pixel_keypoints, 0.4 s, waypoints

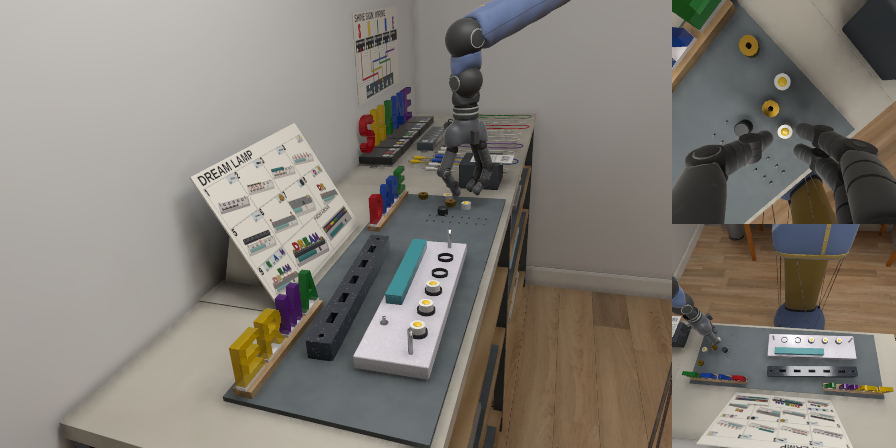R 328 -94 1341, 9 92 39, 94 -20 27, 27, tips 0 -26 176, 15 24 178, -15 24 178. Base. Camera 1392, -9 -92 -39

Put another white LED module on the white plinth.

R627395510617466509636460510t500500500i500500500m500500500 B500500500
